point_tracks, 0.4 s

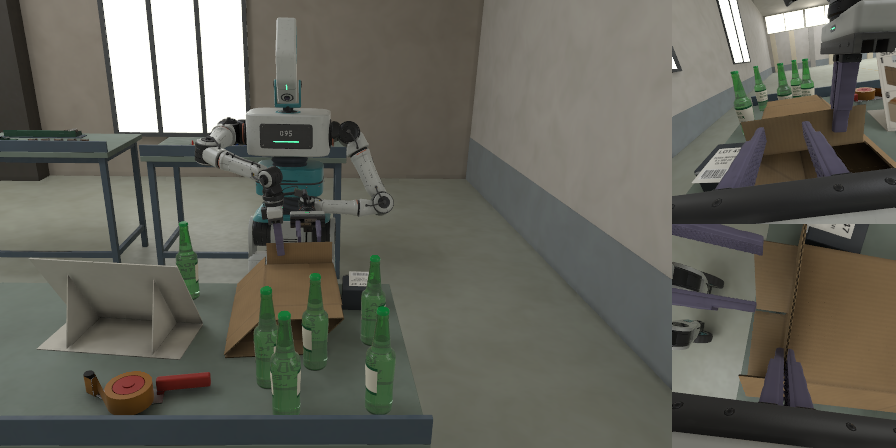R -186 92 1768, 9 94 33, 9 32 -94, 3. L -93 48 1820, 9 47 -88, -100 2 -9, 56. Base. Camera 1592, 1 -94 -34
0: (275.2, 216.7, 1.729)
1: (279.9, 249.0, 1.779)
2: (279.8, 251.5, 1.757)
10: (306.9, 221.0, 1.926)
11: (297.3, 237.2, 1.817)
12: (319.1, 236.7, 1.823)
base: (0.000, 0.000, 0.000)

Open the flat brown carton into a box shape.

0: (269.4, 213.9, 1.723)
1: (274.3, 246.5, 1.773)
2: (274.2, 248.7, 1.754)
10: (306.9, 221.1, 1.926)
11: (297.4, 237.3, 1.817)
12: (319.1, 236.8, 1.823)
